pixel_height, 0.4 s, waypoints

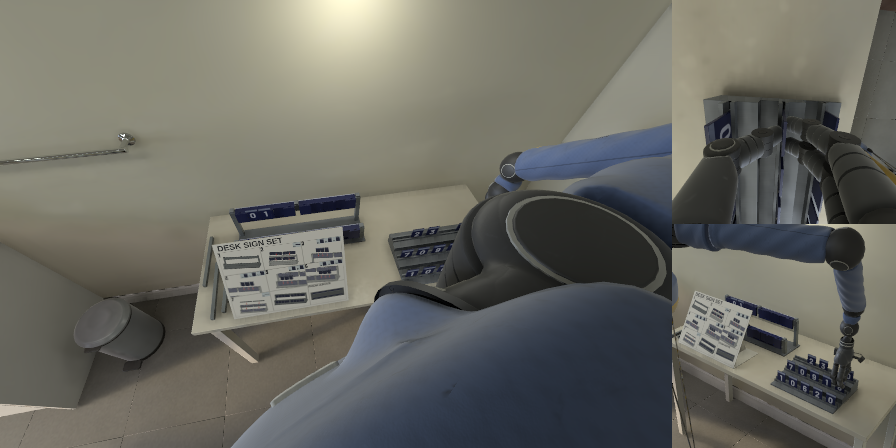R 537 869 587, 0 100 -6, 17 -6 -98, 0, tips 0 -12 176, 15 9 178, -15 9 178. Base. Head -41 52. Camera 954, 0 79 61, 100 0 0

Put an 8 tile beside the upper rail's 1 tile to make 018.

R471239095t500533480i500475487m500473486 B500500500 E501500
